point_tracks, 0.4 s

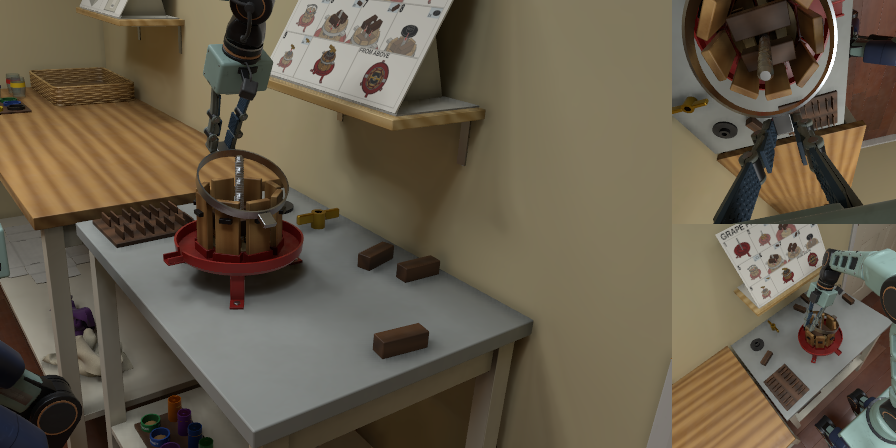R -207 -153 1184, -29 70 65, -81 18 -55, 23. Base. Camera 550, 5 -93 -37
0: (233.3, 83.3, 1.105)
1: (231.7, 137.5, 1.196)
2: (209.9, 140.1, 1.172)
base: (0.000, 0.000, 0.000)

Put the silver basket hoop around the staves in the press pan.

0: (222.1, 92.3, 1.146)
1: (221.5, 152.2, 1.215)
2: (211.6, 153.5, 1.204)
